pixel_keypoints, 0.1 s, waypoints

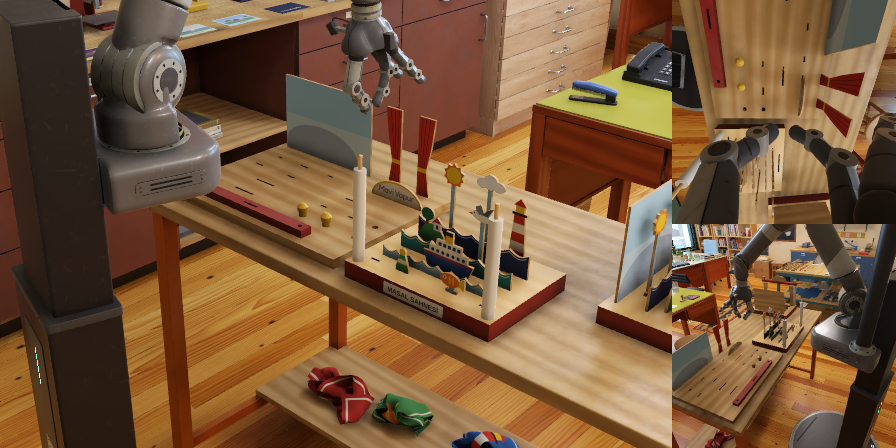R 72 -256 1965, 7 86 51, 68 -41 60, 13, tips 0 -19 176, 30 122 160, 0 17 178, -30 123 159. Base. Camera 917, 0 -90 -44

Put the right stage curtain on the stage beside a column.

R546225548541310544552302545t500500500i500503497m500501501r500501499 B501500500
